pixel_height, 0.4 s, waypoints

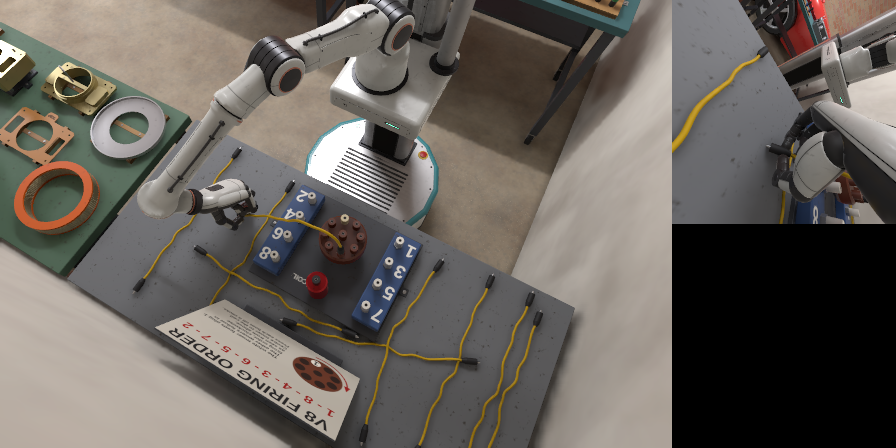R -269 1111 457, 36 90 -26, 58 1 82, 0, tips 25 51 153, 27 82 156, 9 62 93, -14 58 83, -30 57 75. Base. Camera 1129, -1 93 37, 100 1 0

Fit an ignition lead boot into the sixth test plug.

R247214061498502497500t502514493i502486493m500502496r500503497l500502497 B500500500
